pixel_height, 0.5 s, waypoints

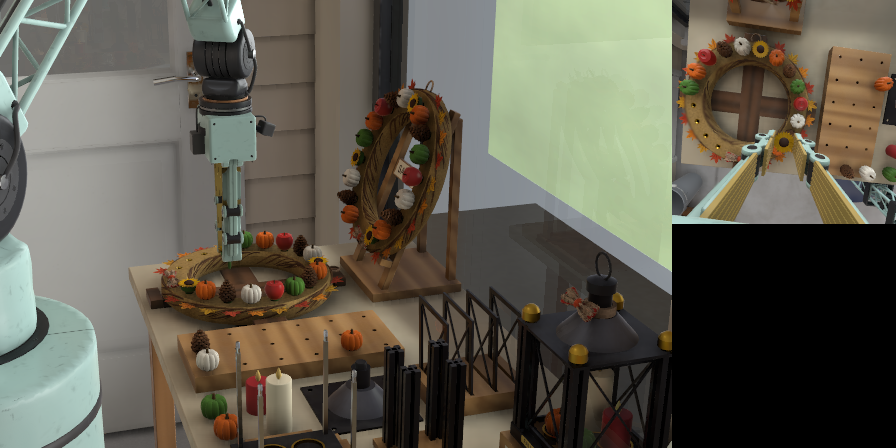R -185 716 1844, 0 100 -3, 29 -3 -96, 34. Base. Camera 858, 0 35 94, 100 -1 0

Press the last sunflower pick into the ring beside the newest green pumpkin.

R222207135502485500466 B500500500
